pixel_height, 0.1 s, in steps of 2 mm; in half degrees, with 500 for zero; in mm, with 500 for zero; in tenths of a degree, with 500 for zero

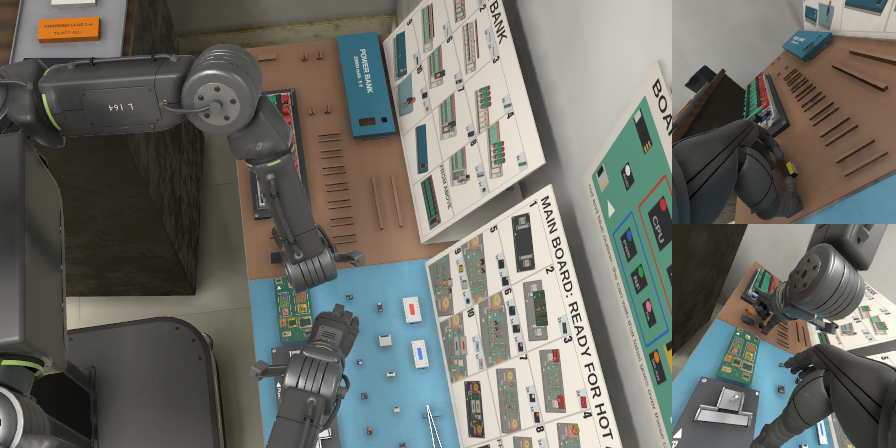R -4 1208 326, 0 100 1, 28 -1 96, 81, tips 13 -10 103, 18 89 104, 3 90 105, -10 90 102, -24 88 86. L -40 1283 516, 0 100 0, 27 0 -96, 14, tips 14 -21 90, 14 -58 92, 6 -37 62, -8 -34 55, -18 -33 50. Base. Camera 2140, 1 92 40, 100 -1 0

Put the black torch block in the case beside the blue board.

R322345466t500500500i500500500m500500500r500500500l500500500 L302247428500500500496t500497500i500504500m500500500r500499500l500500500 B500500500
